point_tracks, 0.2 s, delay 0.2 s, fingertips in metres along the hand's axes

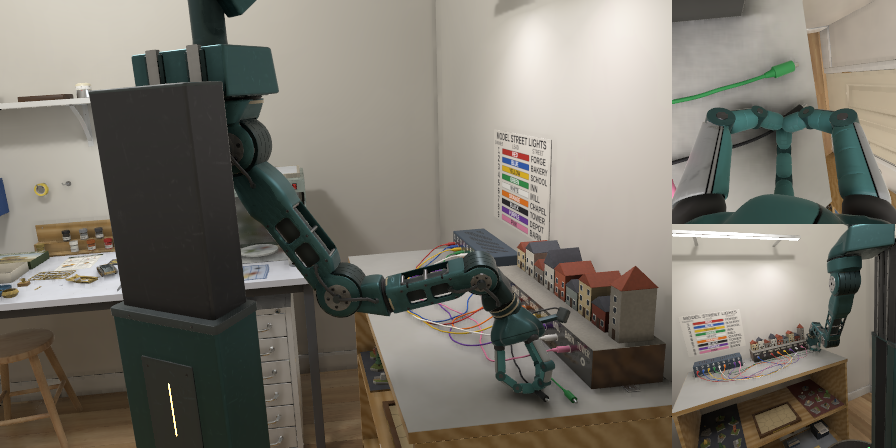R 370 308 1007, 25 93 -26, -65 -4 -76, 1, tips 0 -9 136, 6 3 134, -9 5 137. Base. Camera 572, -7 -97 -24
0: (514.2, 326.6, 1.038)
1: (538.4, 389.7, 1.015)
2: (534.1, 391.9, 0.999)
3 thumb: (0.000, -0.009, 0.136)
4 index: (0.006, 0.003, 0.134)
5 middle: (-0.009, 0.005, 0.137)
base: (0.000, 0.000, 0.000)

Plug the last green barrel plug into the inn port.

0: (508.8, 329.9, 1.040)
1: (531.8, 393.4, 1.015)
2: (527.2, 395.4, 1.000)
3 thumb: (0.000, -0.008, 0.134)
4 index: (0.006, 0.004, 0.133)
5 middle: (-0.006, 0.003, 0.133)
